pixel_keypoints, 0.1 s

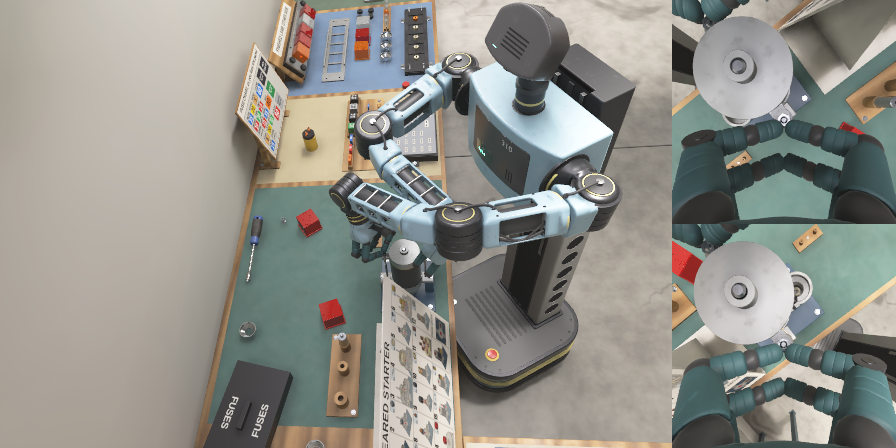R 240 91 1347, -7 41 91, 65 -67 35, 1, tips 19 -8 109, 19 8 109, -19 6 108, -19 -6 108. L 111 77 1383, 38 70 61, -66 66 -35, 1, tips 19 8 109, 19 -9 109, -19 -6 108, -19 6 108. Base. Camera 2124, -16 -58 -80

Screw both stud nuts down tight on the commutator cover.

R609514509594552503595545503t500499500i500501500m500501500r500499500 L521505491539553494542540500t500501500i500499500m500499499r500500499 B500500500
